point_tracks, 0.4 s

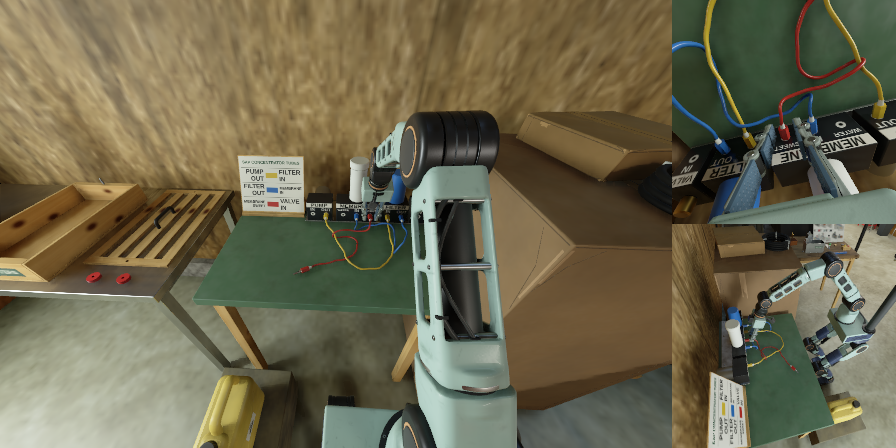R 133 -33 860, 0 52 86, -100 -2 1, 32. Base. Head 3 41. Camera 615, 0 -76 -65
0: (374.5, 194.7, 0.758)
1: (376.6, 214.4, 0.860)
2: (362.9, 214.1, 0.861)
base: (0.000, 0.000, 0.000)
head: (0.056, 0.708)

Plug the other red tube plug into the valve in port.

0: (368.0, 196.8, 0.702)
1: (366.4, 216.3, 0.810)
2: (353.4, 219.7, 0.795)
head: (0.054, 0.708)
